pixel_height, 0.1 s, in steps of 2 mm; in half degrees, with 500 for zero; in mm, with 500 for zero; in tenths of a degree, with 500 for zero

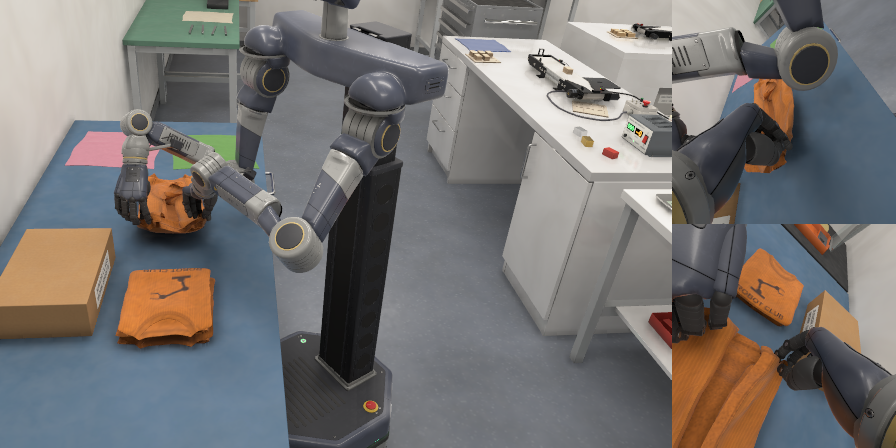R -435 827 1336, -1 100 8, 8 8 -99, 0, tips 16 49 121, 30 55 125, 4 57 126, -13 50 122, -28 53 110. L -275 828 1358, -3 100 6, 39 7 -92, 0, tips 10 -56 117, 19 -44 120, 1 -60 127, -13 -51 122, -27 -52 109. Base. Camera 1727, 4 52 85, 100 -7 0

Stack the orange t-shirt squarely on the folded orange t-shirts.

R143219455503500500500t505529482i490483491m501487494r500500500l500500500 L209219454503500501500t509482488i501508496m503515493r500500500l500500500 B500500500
